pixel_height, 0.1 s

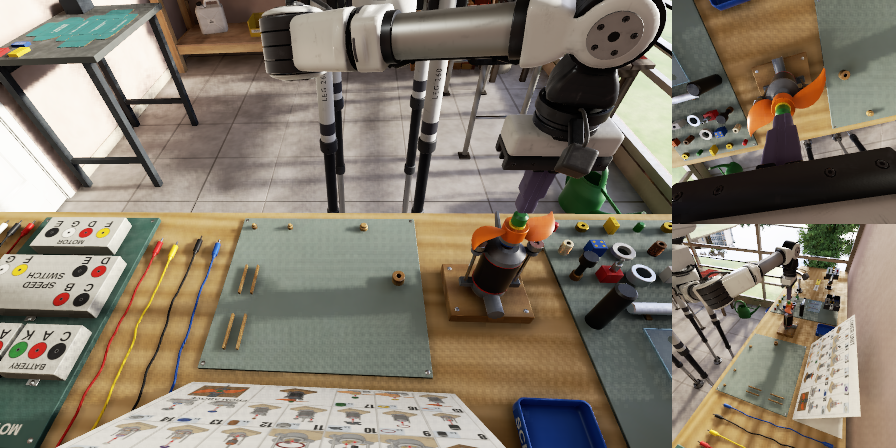R 239 346 340, 1 100 0, -100 1 10, 0. Base. Camera 582, -4 74 67, 100 6 0

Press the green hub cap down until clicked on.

R524204232 B500500500
